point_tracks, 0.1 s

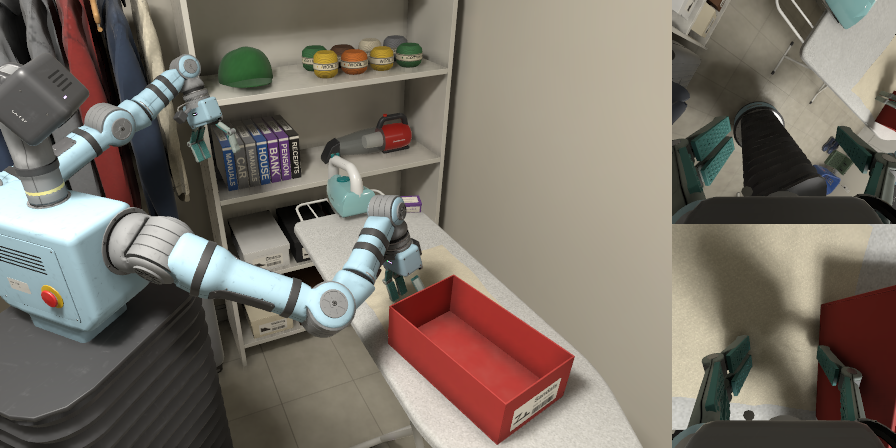R 166 166 1110, 28 84 47, 54 27 -80, 83. L -304 -178 1329, 31 90 30, 79 -7 -61, 120. Camera 1624, -3 -86 -52
0: (398.3, 254.8, 1.053)
1: (395.7, 290.0, 1.151)
2: (426.7, 308.3, 1.069)
10: (201.4, 110.8, 1.293)
11: (237.2, 150.8, 1.286)
12: (202.3, 159.1, 1.371)

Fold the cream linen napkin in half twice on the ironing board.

0: (401.3, 257.3, 1.051)
1: (396.5, 291.6, 1.154)
2: (432.3, 312.4, 1.059)
10: (201.9, 110.9, 1.293)
11: (237.6, 150.9, 1.286)
12: (202.7, 159.2, 1.371)
